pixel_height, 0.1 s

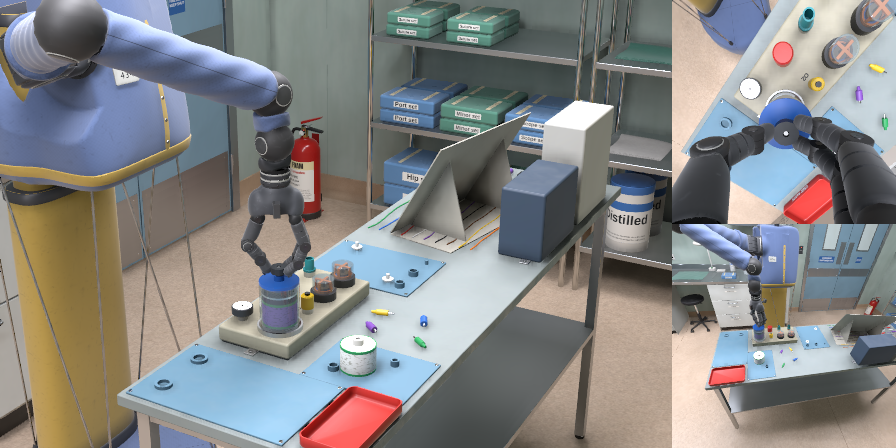R -122 907 1987, 0 100 1, 100 0 9, 22, tips 0 -23 175, 15 22 177, -15 22 177. Base. Camera 1052, 0 38 92, 100 0 0

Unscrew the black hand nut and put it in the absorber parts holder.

R276263146500449500485t500525489i500479492m500479492 B500500500
